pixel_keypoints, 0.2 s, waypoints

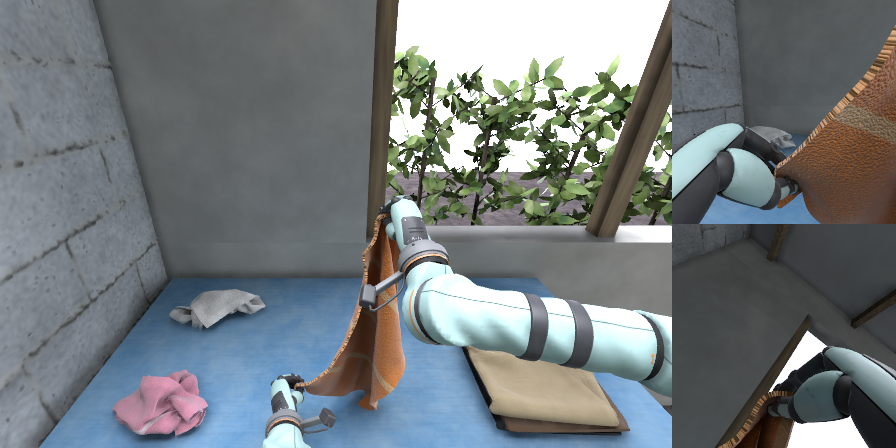R 83 -14 533, -17 -9 98, 3 -100 -9, 0, tips 13 38 105, 19 43 106, 3 41 105. L -76 346 687, 35 26 90, 69 58 -44, 0, tips 11 -38 103, 19 -45 105, 3 -42 104. Base. Head 0 24. Camera 1546, 0 -90 -43

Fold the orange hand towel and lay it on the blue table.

R586499504553499502553481503t506541471i495470481m502485491 L426757492460741495454729495t508465475i496527484m502512493 B500500500
